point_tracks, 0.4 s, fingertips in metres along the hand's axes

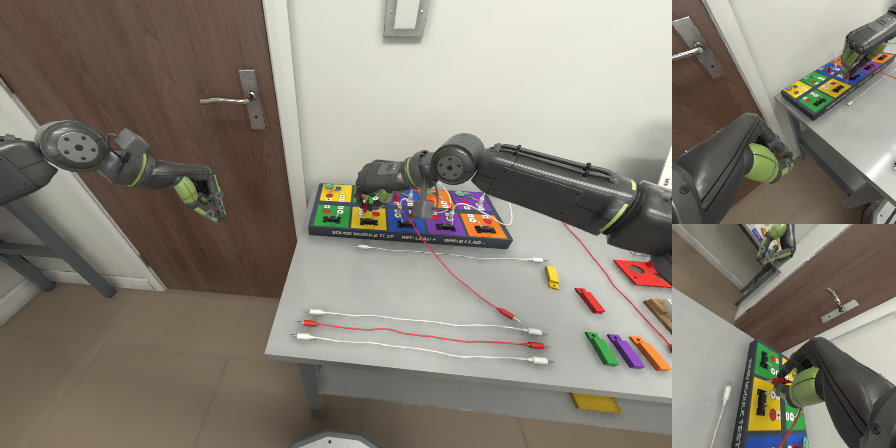R 69 -43 573, -11 47 87, -90 -42 11, 0, tips 14 37 124, 17 57 125, 7 45 63, -10 43 56, -22 41 51. L -234 -20 507, 36 78 51, -39 62 -68, 0, tips 14 -38 124, 18 -49 125, 6 -44 71, -10 -41 63, -21 -40 57. Base. Head 6 42. Camera 468, 0 -74 -67
0: (379.7, 169.3, 0.468)
1: (369.7, 205.9, 0.572)
2: (361.6, 202.3, 0.574)
3 thumb: (0.014, 0.037, 0.124)
4 index: (0.017, 0.057, 0.125)
5 middle: (0.007, 0.045, 0.063)
6 ring: (-0.010, 0.043, 0.056)
7 little: (-0.022, 0.041, 0.051)
10: (177.5, 158.7, 0.446)
11: (214.7, 216.2, 0.501)
12: (221.7, 210.2, 0.514)
13 thumb: (0.014, -0.038, 0.124)
14 index: (0.018, -0.049, 0.125)
15 middle: (0.006, -0.044, 0.071)
16 ring: (-0.010, -0.041, 0.063)
17 little: (-0.021, -0.040, 0.057)
base: (0.000, 0.000, 0.000)
head: (0.100, 0.733)

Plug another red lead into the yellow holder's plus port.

0: (390.1, 166.8, 0.498)
1: (381.7, 192.0, 0.613)
2: (373.5, 191.7, 0.613)
3 thumb: (0.017, 0.052, 0.119)
4 index: (0.019, 0.043, 0.120)
7 little: (-0.021, 0.041, 0.051)
10: (177.6, 158.8, 0.446)
11: (214.7, 216.2, 0.501)
12: (221.7, 210.2, 0.514)
13 thumb: (0.014, -0.044, 0.123)
14 index: (0.018, -0.050, 0.124)
15 middle: (0.006, -0.043, 0.070)
16 ring: (-0.010, -0.041, 0.061)
